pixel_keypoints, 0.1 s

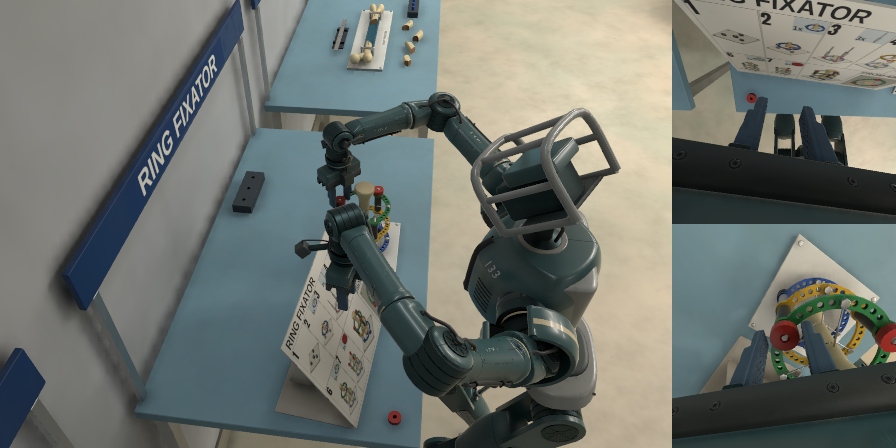R 11 -68 1615, 3 72 70, 80 -44 41, 37. L 22 148 1207, 2 72 69, 33 -66 68, 36. Base. Camera 1245, -3 -72 -69

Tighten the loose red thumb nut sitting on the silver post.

R502410500499472496507452505 L509546500 B500500500
